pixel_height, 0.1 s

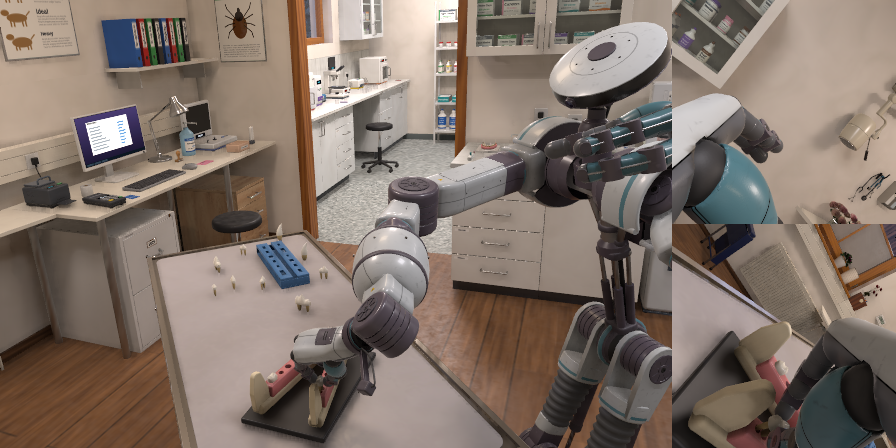R -61 645 933, -2 87 49, -94 -19 30, 2, tips 21 42 153, 24 73 155, 9 56 79. L 250 141 596, -97 22 11, 15 17 97, 119, tips 21 14 152, 30 -130 154, 6 -130 154. Base. Camera 740, -2 33 94, 100 5 0

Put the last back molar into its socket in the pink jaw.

R319380086500500500499t501510497i501490497m500500500 L574151599 B500500500
